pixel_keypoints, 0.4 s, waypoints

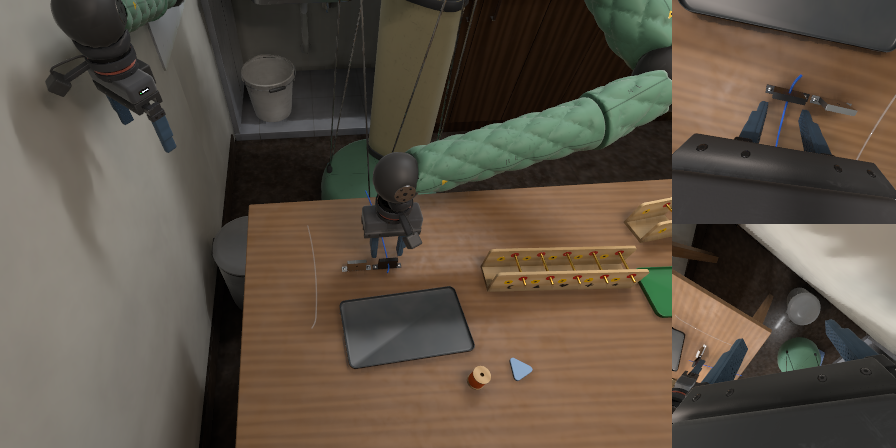R -339 -168 725, -1 59 81, -80 -49 35, 110. L 108 56 862, 0 65 76, -100 7 -6, 44. Camera 1557, 1 -59 -81

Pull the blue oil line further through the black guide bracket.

R282269500335382500289337500 L541418601523472597550470597
